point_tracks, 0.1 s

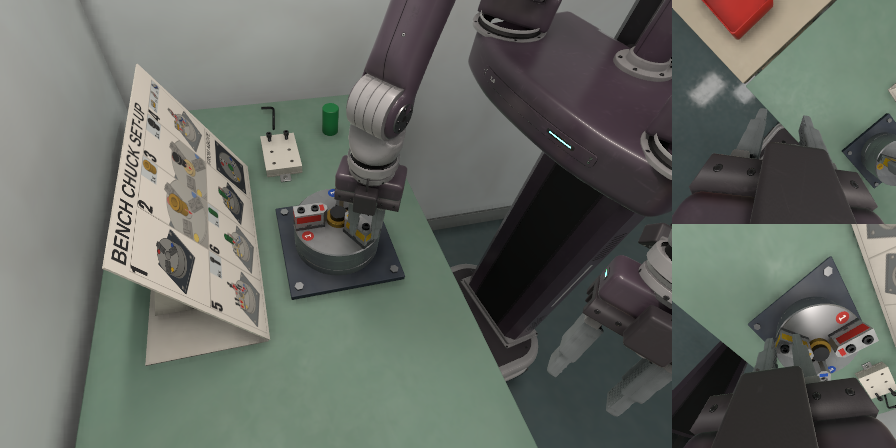R 48 3 644, -2 64 77, -97 -20 14, 25. L 253 155 396, -26 80 55, -78 -51 37, 48. Base. Camera 624, 4 -63 -77
0: (371.0, 170.2, 0.552)
1: (377.8, 227.6, 0.641)
2: (350.8, 222.0, 0.647)
10: (674.8, 293.8, 0.330)
11: (554.2, 356.1, 0.408)
12: (623.2, 400.3, 0.383)
base: (0.000, 0.000, 0.000)

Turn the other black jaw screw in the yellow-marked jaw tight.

0: (373.7, 169.4, 0.551)
1: (379.4, 223.3, 0.645)
2: (353.1, 225.2, 0.641)
10: (674.6, 293.6, 0.330)
11: (554.2, 356.1, 0.408)
12: (623.2, 400.3, 0.383)
